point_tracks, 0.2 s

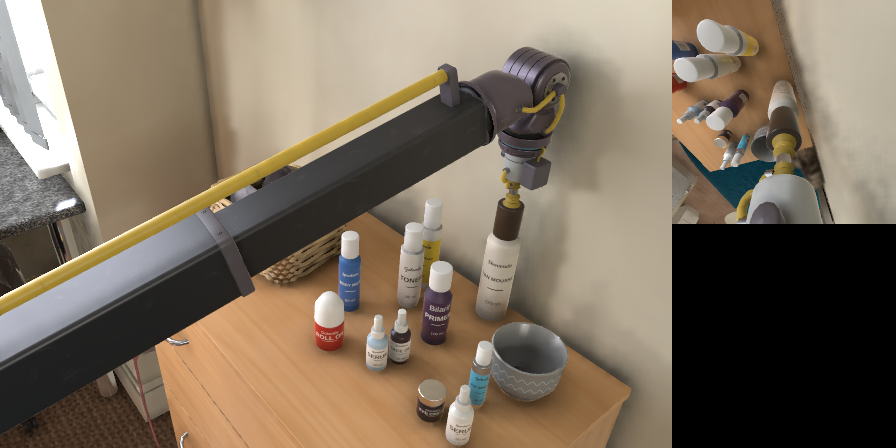R 250 -22 875, 0 83 56, 84 -31 45, 40. Camera 667, 0 -83 -56
0: (523.7, 131.3, 0.807)
1: (494.3, 214.0, 0.861)
2: (524.3, 201.5, 0.888)

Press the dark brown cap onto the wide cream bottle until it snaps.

0: (524.8, 125.9, 0.802)
1: (495.0, 209.5, 0.856)
2: (525.1, 197.2, 0.883)
